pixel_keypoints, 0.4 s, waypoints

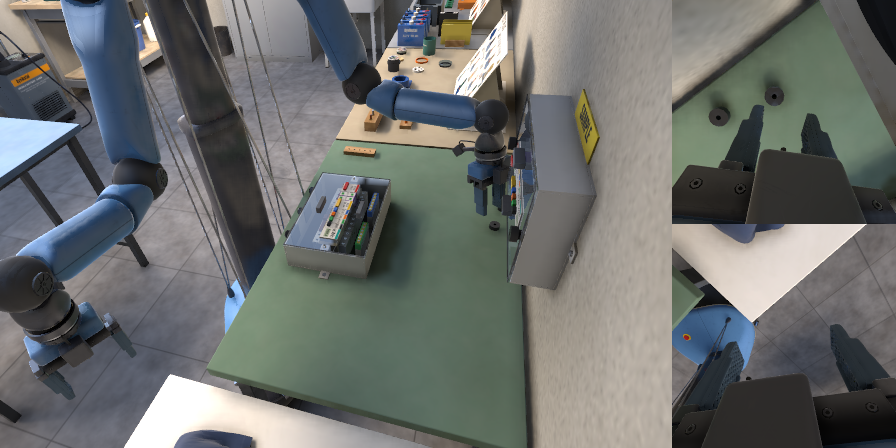R -402 244 688, 8 74 67, -73 51 -47, 94. L 378 -45 1000, 18 85 50, -88 37 -30, 42. Base. Camera 738, -8 -74 -67

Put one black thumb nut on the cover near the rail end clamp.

R226653500 L659416510649489509667476509
